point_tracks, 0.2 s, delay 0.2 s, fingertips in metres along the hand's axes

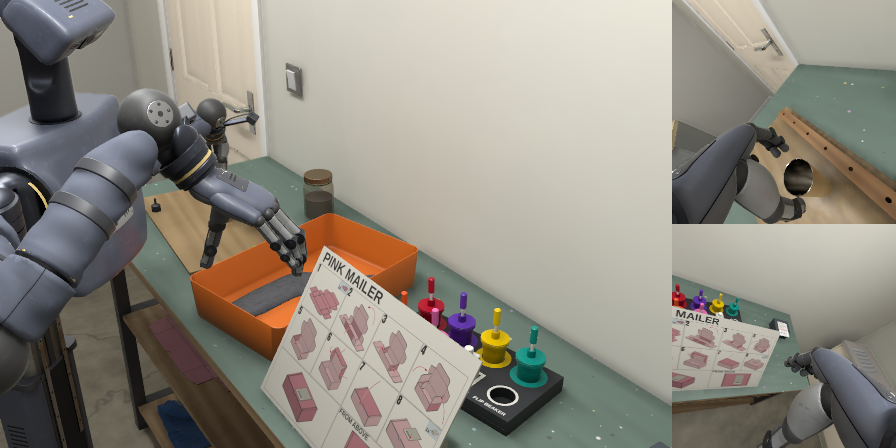R -109 46 953, 2 90 44, 100 -1 -2, 96, tips 15 -12 123, 21 106 124, 4 106 125, -13 107 122, -28 104 102. L -306 -142 1976, 2 90 44, 19 43 -88, 63, tips 15 -8 125, 24 -85 125, 6 -86 125, -10 -40 66, -21 -39 60. Base. Camera 1783, -2 -90 -44
0: (244.2, 172.8, 0.900)
1: (206.5, 259.0, 0.954)
2: (295.7, 258.0, 0.952)
3 thumb: (0.015, -0.012, 0.123)
4 index: (0.021, 0.106, 0.124)
5 middle: (0.004, 0.106, 0.125)
6 ring: (-0.013, 0.107, 0.122)
7 little: (-0.028, 0.104, 0.102)
10: (217.3, 127.7, 1.923)
11: (222.1, 176.1, 1.939)
12: (220.4, 164.8, 2.013)
13 thumb: (0.015, -0.008, 0.125)
14 index: (0.024, -0.085, 0.125)
15 middle: (0.006, -0.086, 0.125)
16 ring: (-0.010, -0.040, 0.066)
17 little: (-0.021, -0.039, 0.060)
base: (0.000, 0.000, 0.000)

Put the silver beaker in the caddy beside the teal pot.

0: (244.5, 173.0, 0.899)
1: (206.7, 259.2, 0.954)
2: (296.0, 258.2, 0.952)
10: (217.2, 128.7, 1.926)
11: (222.2, 176.9, 1.942)
12: (220.2, 165.7, 2.015)
14 index: (0.024, -0.086, 0.125)
